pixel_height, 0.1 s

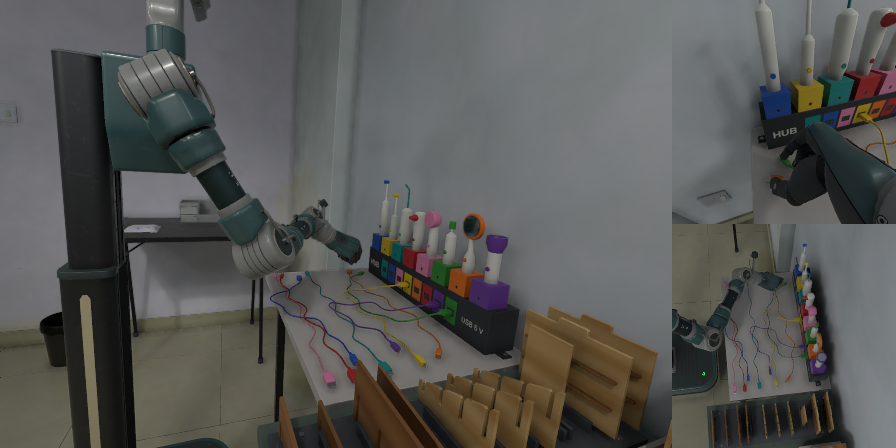R 66 294 1051, 16 76 63, 98 -3 -21, 16, tips 15 25 125, 15 69 126, 6 43 74, -10 40 66, -21 39 59. Base. Camera 355, 1 17 99, 100 -6 0

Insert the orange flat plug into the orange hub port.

R349263038500492500499t500500500i500499500m500500500r500500499l500500500 B500500500
